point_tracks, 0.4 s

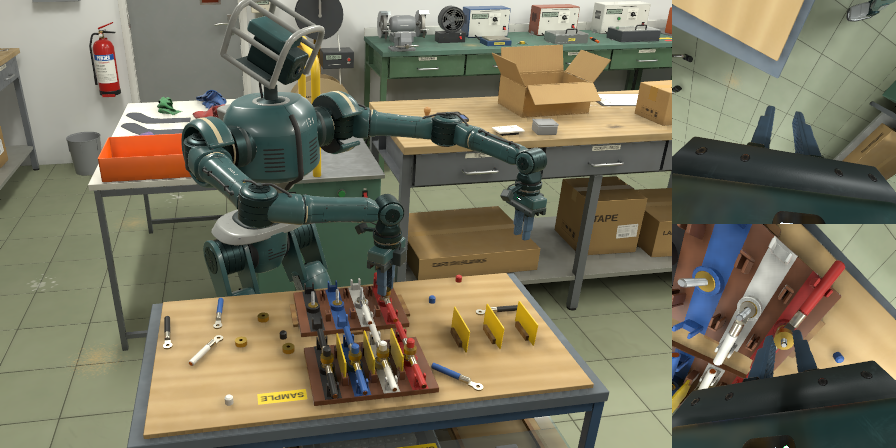R 121 155 1581, 0 90 43, 53 -37 76, 25. L 511 25 1766, 0 91 42, -39 -39 84, 26. Base. Camera 903, 0 -90 -44
0: (386.1, 242.8, 1.529)
1: (380.0, 290.2, 1.564)
2: (388.8, 282.1, 1.598)
10: (526.3, 191.5, 1.715)
11: (515.8, 228.6, 1.785)
12: (526.3, 235.4, 1.747)
base: (0.000, 0.000, 0.000)

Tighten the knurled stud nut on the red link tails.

0: (386.2, 242.8, 1.529)
1: (376.9, 286.3, 1.580)
2: (392.0, 285.8, 1.582)
10: (526.3, 191.4, 1.715)
11: (515.7, 228.6, 1.785)
12: (526.3, 235.3, 1.747)
